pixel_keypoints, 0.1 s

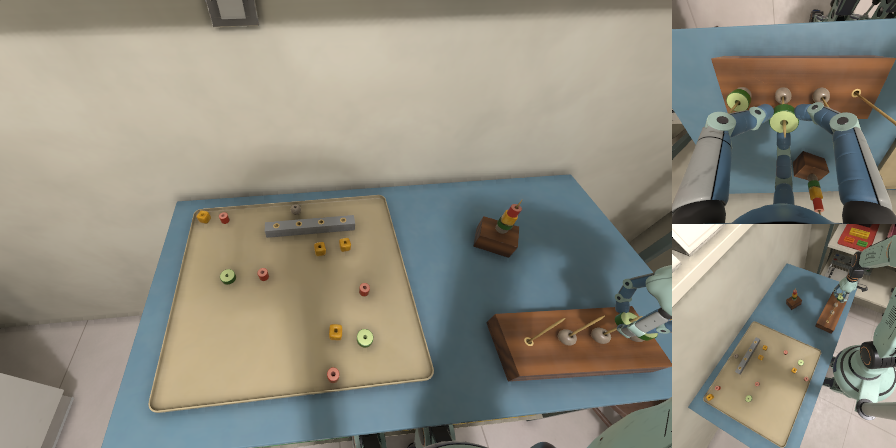R 521 170 531, 0 62 78, -89 -36 28, 29, tips 0 -22 147, 19 11 147, -20 11 147. Base. Camera 1469, 0 -62 -79

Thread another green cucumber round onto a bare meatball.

R839611557793658551771647543t500503499i496498498m505497498 B500500500
